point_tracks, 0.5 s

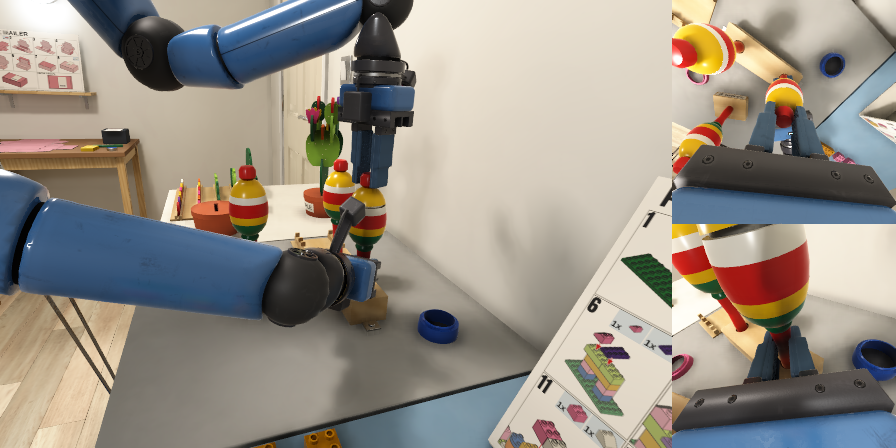R 43 66 585, 39 1 92, 91 18 -38, 18. L 49 -68 535, -4 94 34, 68 28 -67, 24. Base. Camera 339, 4 -94 -34
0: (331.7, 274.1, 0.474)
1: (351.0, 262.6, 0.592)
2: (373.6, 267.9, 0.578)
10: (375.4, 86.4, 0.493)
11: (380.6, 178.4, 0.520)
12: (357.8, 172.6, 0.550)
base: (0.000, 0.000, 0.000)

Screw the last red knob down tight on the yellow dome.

0: (331.5, 273.5, 0.475)
1: (355.8, 263.3, 0.589)
2: (367.7, 266.1, 0.582)
10: (375.6, 86.8, 0.494)
11: (373.6, 180.7, 0.507)
12: (365.3, 171.3, 0.562)
